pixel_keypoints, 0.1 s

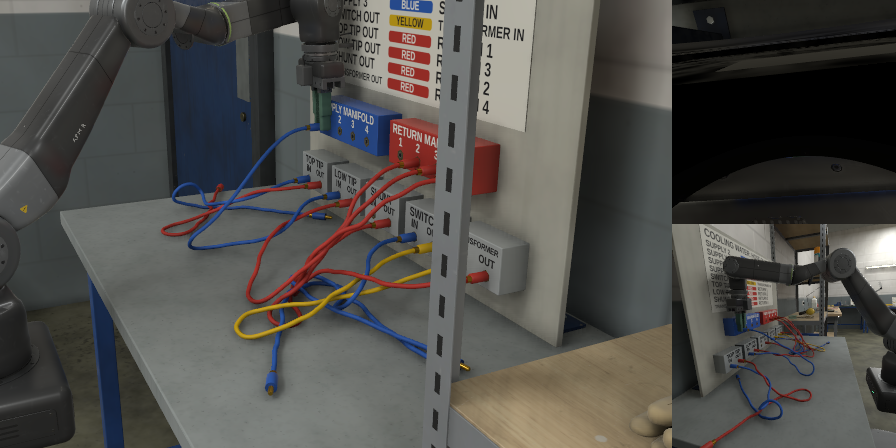R -26 -195 1496, 3 95 32, 44 28 -85, 13. Base. Camera 498, 1 -95 -31

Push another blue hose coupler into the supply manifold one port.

R485254498485346495489348503
